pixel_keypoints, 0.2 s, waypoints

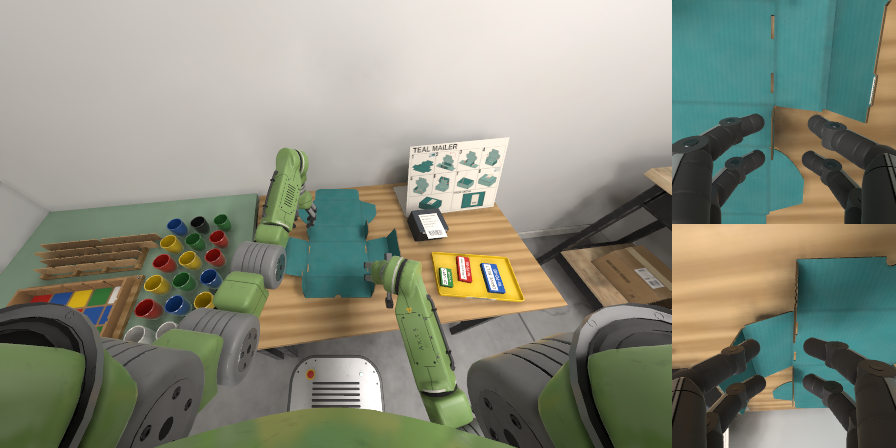R 143 150 726, 0 15 99, -100 1 0, 37, tips 18 -28 147, 18 25 147, -18 25 147, -18 -25 147. L -128 -10 834, 0 66 75, -100 0 -1, 37, tips 19 28 147, 18 -25 147, -18 -25 147, -18 25 147. Base. Head 0 54. Camera 801, 0 -58 -81

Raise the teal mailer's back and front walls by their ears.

R549582504549575504534575504t500502500i500499500m500499500r500501500 L464458518461494513474494512t500498500i500501500m500501500r500499500 B500500500
